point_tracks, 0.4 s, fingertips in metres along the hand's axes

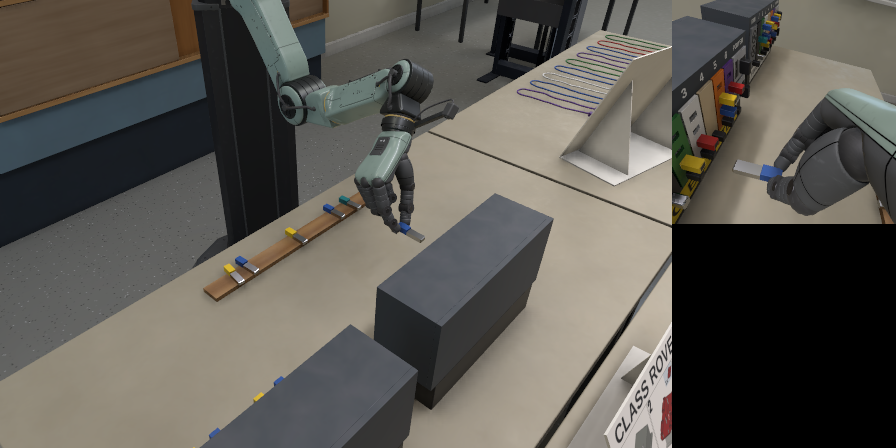R 116 -5 1028, 26 91 31, -76 39 -51, 0, tips 19 42 148, 22 68 150, 8 54 76, -14 52 67. Base. Camera 754, 0 -80 -60
0: (382.2, 159.1, 0.991)
1: (401.3, 218.2, 1.034)
2: (393.6, 222.5, 1.023)
3 thumb: (0.019, 0.042, 0.148)
4 index: (0.022, 0.068, 0.150)
5 middle: (0.008, 0.054, 0.076)
6 ring: (-0.014, 0.052, 0.067)
base: (0.000, 0.000, 0.000)

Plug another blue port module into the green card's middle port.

0: (403.2, 164.6, 0.964)
1: (422.2, 225.1, 1.006)
2: (414.6, 229.5, 0.996)
3 thumb: (0.022, 0.059, 0.142)
4 index: (0.025, 0.051, 0.143)
